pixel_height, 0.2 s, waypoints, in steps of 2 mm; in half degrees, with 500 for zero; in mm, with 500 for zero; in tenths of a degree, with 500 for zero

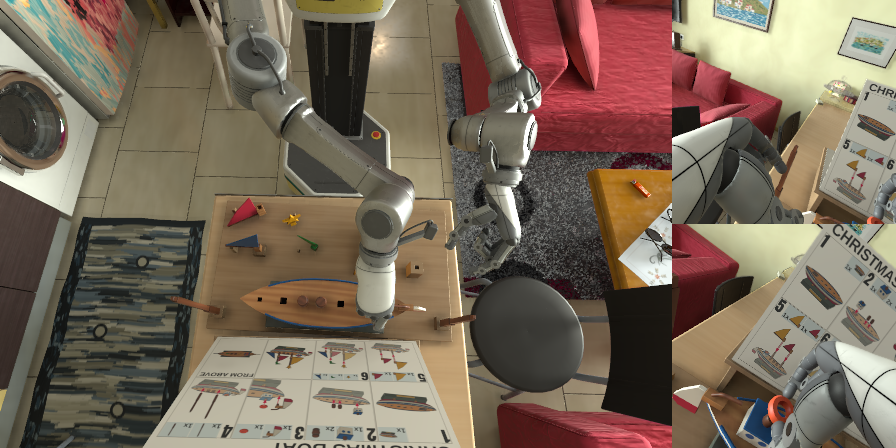R 83 716 84, -1 100 -2, -9 -2 -100, 17, tips 16 28 122, 18 73 124, 7 48 69, -11 45 62. L 245 643 161, -60 64 -48, -63 0 78, 28, tips 14 -20 134, 17 -82 135, 7 -47 80, -11 -44 72. Base. Camera 1767, 0 94 33, 100 0 0

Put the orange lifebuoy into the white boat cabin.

R374302520499500499485t500505499i500496498m500500500r500500500 L463255562500500500501t500500500i499501500m500500500r500500500 B500500500
